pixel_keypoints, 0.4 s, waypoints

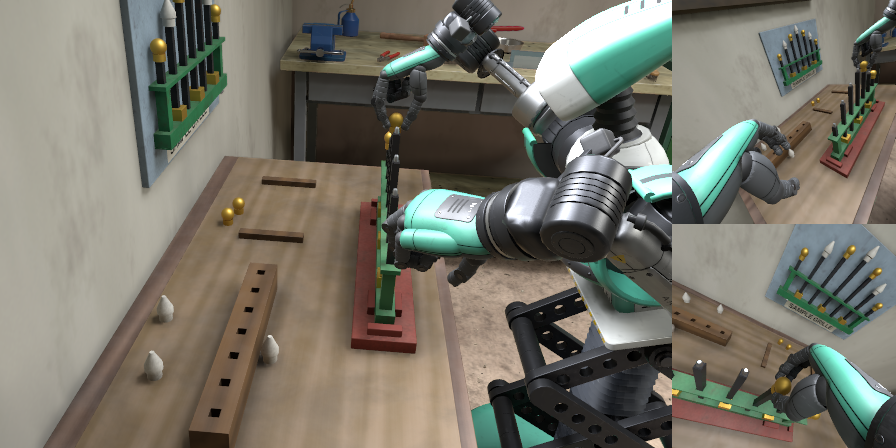R 107 -181 1035, -9 92 38, -97 -17 19, 15, tips 16 31 124, 23 62 125, 7 61 125, -10 43 56, -22 42 51. L 105 40 637, -4 59 81, 79 51 -33, 42, tips 15 -18 125, 24 -76 126, 6 -75 125, -10 -40 66, -21 -39 60. Base. Camera 615, 5 -88 -48

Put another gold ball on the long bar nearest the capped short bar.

R568244502570351501547347502t500499500i500501500m500501500r500499500l500500500 L617448501621578499569529502t500500500i500500500m500500500r500500500l500500500 B500500500
